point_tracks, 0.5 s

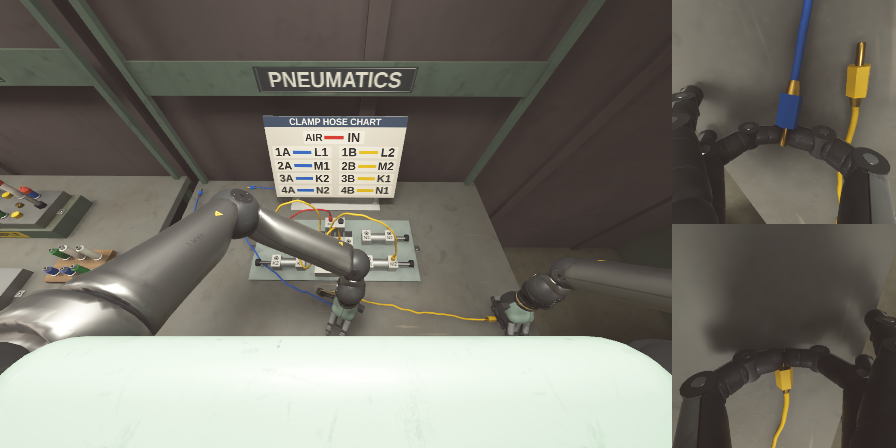R 545 320 754, 1 66 75, 8 75 -66, 0, tips 0 -10 129, 23 78 145, 0 7 130, -23 77 145. L 28 299 757, -4 58 81, 42 -73 55, 0, tips 0 10 128, 23 -78 145, 0 -6 129, -23 -74 147. Base. Head 0 57. Camera 818, 0 -54 -84
0: (518.3, 304.4, 0.664)
1: (495.2, 315.0, 0.761)
2: (498.5, 321.2, 0.748)
3: (0.000, -0.010, 0.129)
4: (0.023, 0.078, 0.145)
5: (0.000, 0.007, 0.130)
6: (-0.023, 0.077, 0.145)
10: (346.1, 300.7, 0.659)
11: (344.3, 308.7, 0.762)
12: (342.0, 314.3, 0.751)
13: (0.000, 0.010, 0.128)
14: (0.023, -0.078, 0.145)
15: (0.000, -0.006, 0.129)
16: (-0.023, -0.074, 0.147)
base: (0.000, 0.000, 0.000)
head: (0.000, 0.999)

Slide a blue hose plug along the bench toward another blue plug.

0: (518.3, 304.4, 0.664)
1: (495.2, 315.0, 0.761)
2: (498.5, 321.1, 0.748)
3: (0.000, 0.007, 0.116)
5: (0.000, -0.021, 0.104)
10: (345.0, 304.1, 0.671)
11: (343.3, 312.0, 0.773)
12: (341.1, 317.6, 0.762)
13: (0.000, -0.008, 0.115)
14: (0.023, -0.081, 0.143)
15: (0.000, 0.020, 0.107)
16: (-0.023, -0.082, 0.143)
